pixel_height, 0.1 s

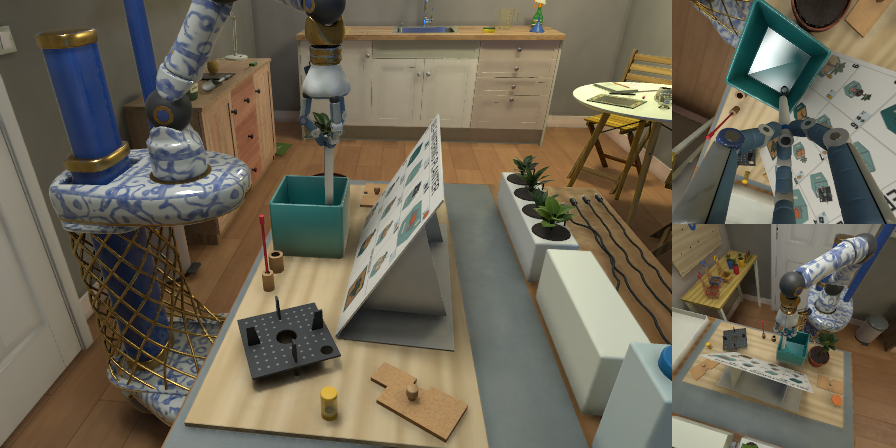R -21 307 913, 0 100 1, 99 0 -12, 11, tips 0 -12 146, 13 7 146, -12 7 146. Base. Camera 583, -1 48 88, 100 2 0

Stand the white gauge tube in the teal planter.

R328153247501501499489t500514492i480488488m518491489 B500500500
